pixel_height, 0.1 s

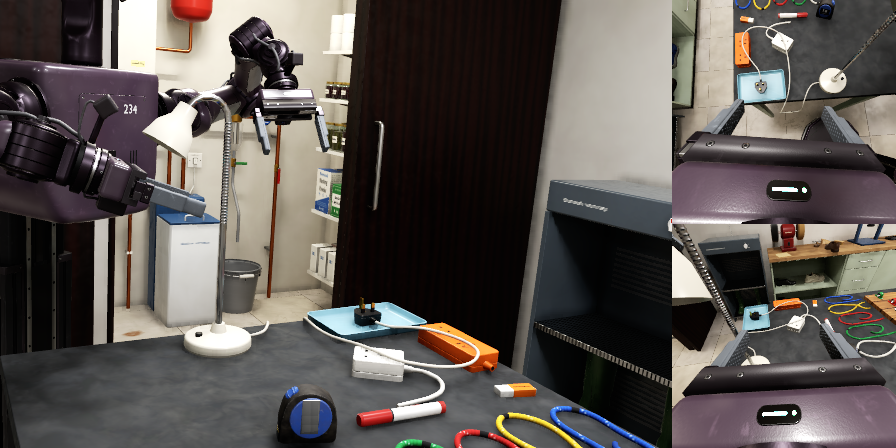R -197 164 925, 87 31 38, 40 -3 -91, 99. L -70 105 1307, 29 79 -54, -92 8 -38, 110. Camera 429, 2 19 98, 100 -8 0

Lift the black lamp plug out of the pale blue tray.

R184209255508499495471 L300154308493506503466
